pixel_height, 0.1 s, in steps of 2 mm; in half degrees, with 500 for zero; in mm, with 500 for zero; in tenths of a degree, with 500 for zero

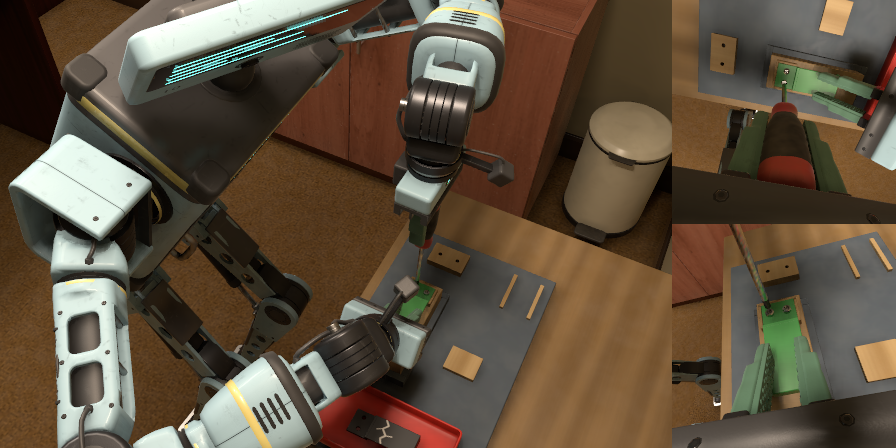R 97 891 567, 39 61 69, 87 -2 -49, 20. L 116 763 623, 0 100 0, -49 0 -87, 29. Base. Camera 1821, 0 77 64, 100 0 0

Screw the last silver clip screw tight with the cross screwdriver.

R404313464499500500500 L422226530500441500471 B500500500
